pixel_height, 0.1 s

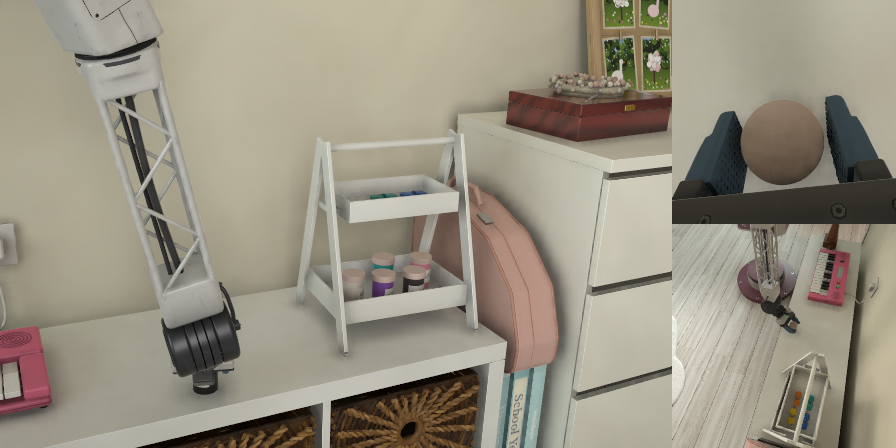R -203 609 1074, -12 64 76, 99 0 16, 58. Camera 656, 1 32 95, 100 -3 0

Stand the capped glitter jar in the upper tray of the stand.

R203361047500500500477
